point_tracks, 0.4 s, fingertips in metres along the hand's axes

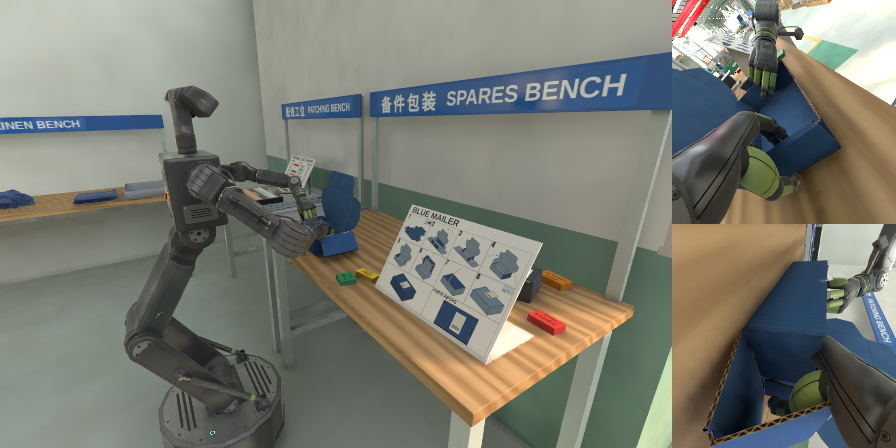R -3 80 1386, 72 42 56, -46 -31 83, 37, tips 15 21 124, 24 73 125, 6 73 126, -10 40 66, -22 39 60. L -144 3 1587, 14 97 21, -47 -13 87, 44, tips 15 -19 124, 24 -78 126, 6 -78 126, -10 -41 63, -22 -39 59. Base. Camera 543, -3 -95 -31
0: (313.0, 230.2, 1.319)
1: (337.5, 244.2, 1.362)
2: (331.2, 239.4, 1.409)
3 thumb: (0.015, 0.021, 0.124)
4 index: (0.024, 0.073, 0.125)
5 middle: (0.006, 0.073, 0.126)
6 ring: (-0.010, 0.040, 0.066)
7 little: (-0.022, 0.039, 0.060)
10: (301.5, 199.4, 1.561)
11: (302.8, 222.9, 1.615)
12: (308.0, 224.6, 1.559)
13 thumb: (0.015, -0.019, 0.124)
14 index: (0.024, -0.078, 0.126)
15 middle: (0.006, -0.078, 0.126)
16 ring: (-0.010, -0.041, 0.063)
17 little: (-0.022, -0.039, 0.059)
base: (0.000, 0.000, 0.000)

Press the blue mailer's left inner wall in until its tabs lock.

0: (314.7, 231.7, 1.324)
1: (339.2, 245.4, 1.367)
2: (333.0, 240.6, 1.414)
7 little: (-0.021, 0.039, 0.060)
10: (302.0, 202.2, 1.566)
11: (302.5, 225.5, 1.619)
12: (307.5, 227.4, 1.565)
14 index: (0.023, -0.077, 0.125)
15 middle: (0.006, -0.077, 0.125)
16 ring: (-0.010, -0.040, 0.072)
17 little: (-0.021, -0.039, 0.059)
